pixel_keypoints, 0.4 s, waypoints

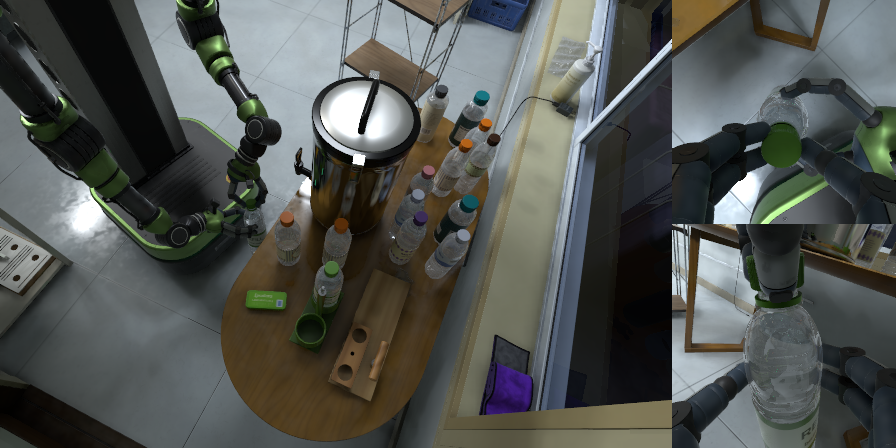R -264 -6 1213, 95 4 30, 20 65 -74, 50, tips 0 -34 145, 12 34 146, -12 33 147. L -257 -65 1161, 1 75 66, -95 21 -22, 21, tips 0 19 144, 12 -19 146, -12 -18 145. Base. Camera 1435, 9 -47 -88

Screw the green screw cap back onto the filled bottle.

R376492499415486495416504504t500517496i500486497m500487497 L408416501411463511417468493t500476489i500523491m500519493 B500500500
